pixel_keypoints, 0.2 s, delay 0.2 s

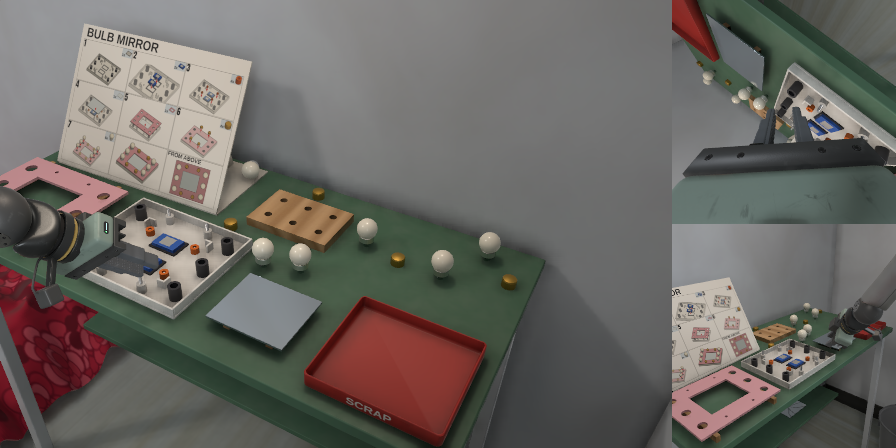R -293 62 939, 58 32 75, -80 41 44, 24. Base. Camera 702, 3 -81 -58

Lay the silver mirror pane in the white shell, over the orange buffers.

R262557475340580482320574489 B500500500
